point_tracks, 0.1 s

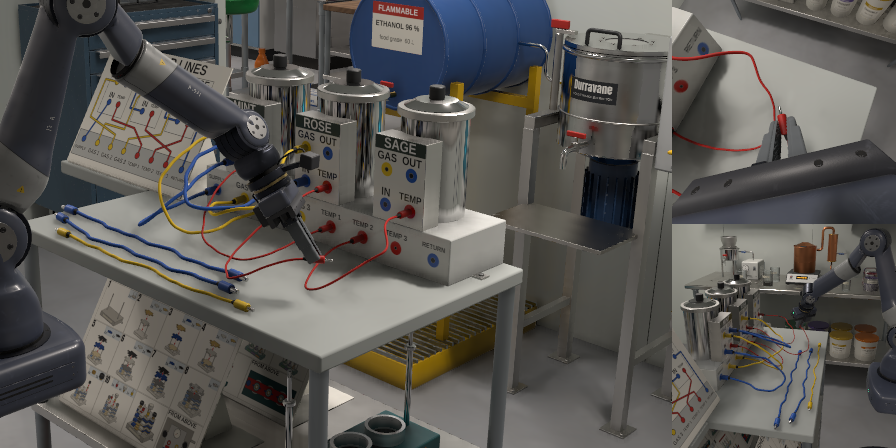R -39 48 1787, 50 85 14, -10 22 -97, 11. Base. Camera 703, 2 -95 -32
0: (273.7, 189.6, 1.770)
1: (312.3, 250.3, 1.803)
2: (310.0, 255.1, 1.772)
base: (0.000, 0.000, 0.000)

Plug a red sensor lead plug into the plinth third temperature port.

0: (280.1, 184.6, 1.775)
1: (318.3, 244.7, 1.809)
2: (318.8, 247.4, 1.789)
